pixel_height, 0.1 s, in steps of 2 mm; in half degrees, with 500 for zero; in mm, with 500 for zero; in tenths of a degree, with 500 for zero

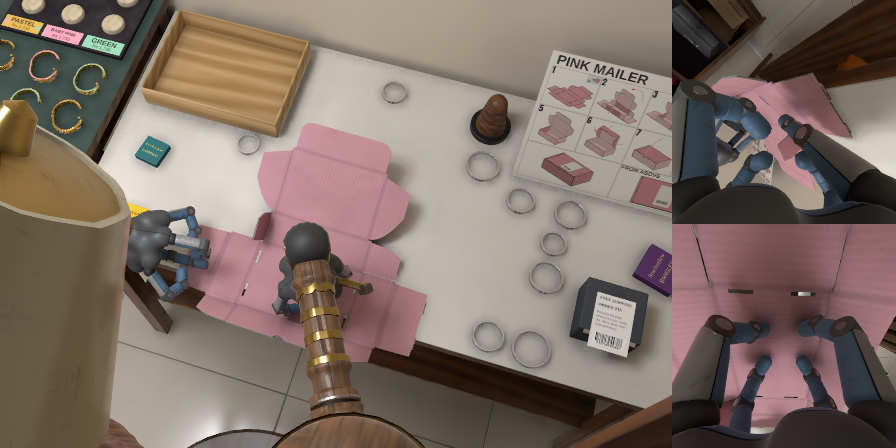R -64 1480 496, 0 100 0, -88 0 -48, 62, tips 0 -40 179, 40 -1 179, 1 41 179, -41 0 179. L -294 1453 564, 70 71 -10, -70 71 12, 16, tips 0 1 180, 34 0 132, 0 -35 132, -35 0 132. Base. Camera 2301, -1 91 41, 100 1 0

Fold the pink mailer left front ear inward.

R312299405500500500502t500499500i500498500m497500501r501504500 L191287417499500500499t500498499i500500501m500500500r500500501 B500500500
